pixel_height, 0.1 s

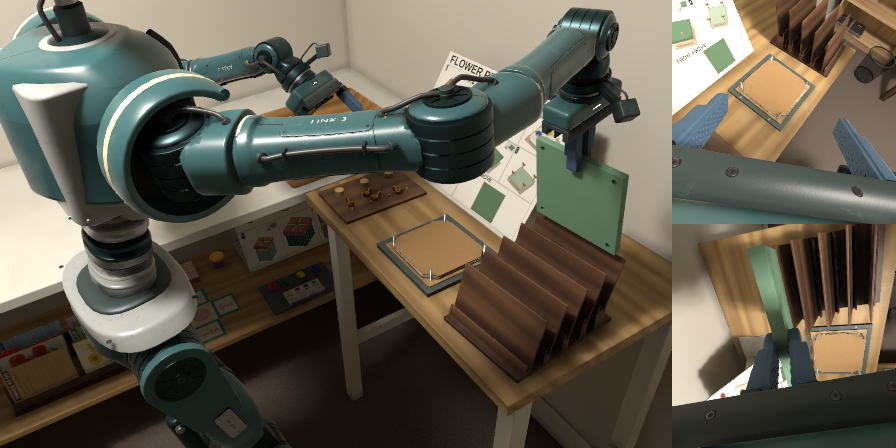R 333 485 776, 15 98 10, -83 18 -53, 12. L -22 535 1033, 66 62 -43, -55 1 -84, 110. Base. Camera 793, -5 60 80, 100 9 0

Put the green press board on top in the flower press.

R575155313505500504488 L347128258
